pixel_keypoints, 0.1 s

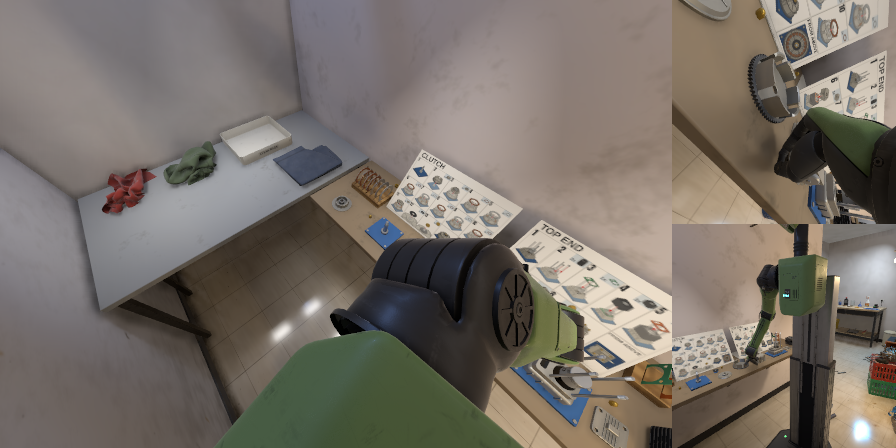R 414 323 786, 37 83 41, 77 -53 37, 1, tips 14 36 124, 16 59 126, 7 44 68, -10 41 60. Base. Head -49 54. Camera 848, 0 -58 -81

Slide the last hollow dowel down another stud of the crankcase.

R610600507615638509616635504t501504499i501496499m500500500r500500500 B500500500 E500500
